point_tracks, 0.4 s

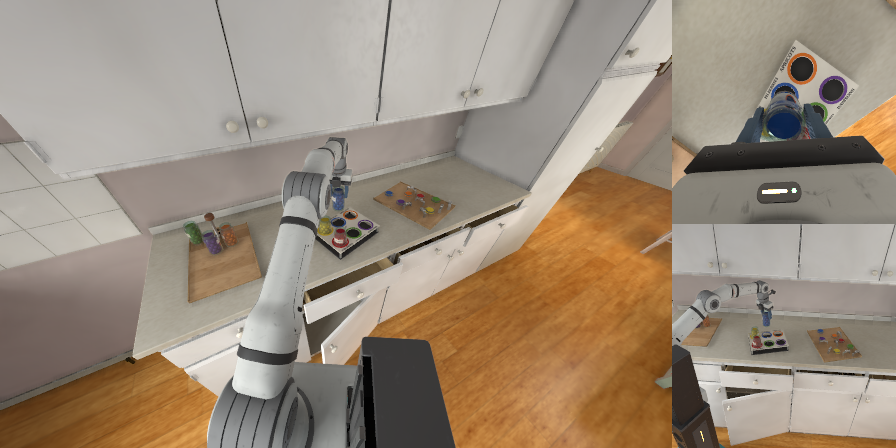R 12 -130 974, 4 63 77, 98 12 -14, 55. Base. Head -87 41. Camera 742, 0 -76 -66
0: (336.8, 170.6, 0.881)
1: (329.2, 192.2, 0.979)
2: (346.3, 193.9, 0.969)
base: (0.000, 0.000, 0.000)
head: (-1.517, 0.714)

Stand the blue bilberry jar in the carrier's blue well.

0: (336.8, 184.4, 0.923)
1: (330.3, 204.0, 1.020)
2: (344.9, 205.5, 1.011)
